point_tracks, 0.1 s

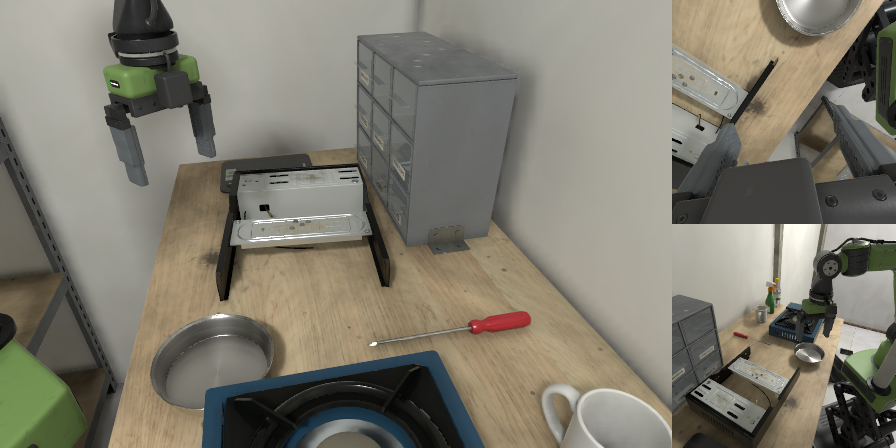R -210 -83 574, 2 85 53, -61 43 -66, 93. Camera 1335, -2 -84 -54
0: (150.1, 62.5, 0.510)
1: (207.7, 145.0, 0.612)
2: (132.6, 174.7, 0.536)

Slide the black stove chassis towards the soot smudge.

0: (159.2, 78.0, 0.522)
1: (204.9, 162.2, 0.607)
2: (153.4, 179.9, 0.564)
